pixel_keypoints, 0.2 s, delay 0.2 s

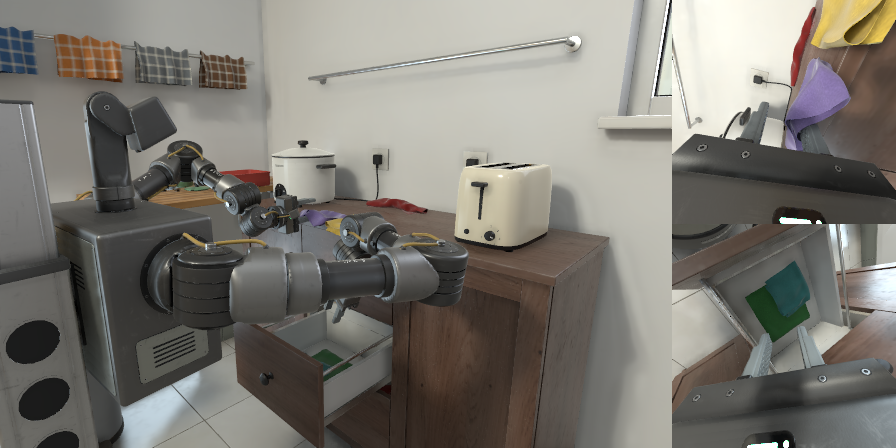R -10 235 1063, -23 77 59, -47 -62 63, 36. L -78 -50 1274, 72 -21 66, 4 96 26, 42. Base. Camera 1080, -1 -97 -23

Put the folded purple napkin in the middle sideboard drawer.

R506583500 L448484505478487505477459505 B500500500
